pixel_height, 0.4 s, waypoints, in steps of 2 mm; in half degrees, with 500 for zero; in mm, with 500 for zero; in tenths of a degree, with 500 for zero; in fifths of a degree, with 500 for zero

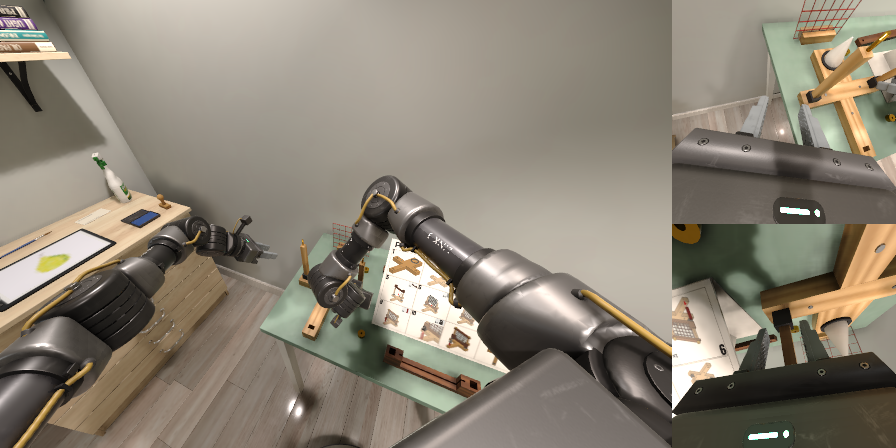R 74 666 444, 23 77 59, -92 -2 39, 43. L -234 574 550, 53 70 48, 67 0 -74, 43. Base. Head -23 39. Camera 1522, 0 63 78, 100 0 0

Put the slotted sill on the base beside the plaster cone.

R360285483485533521513 L269251474 B500500500
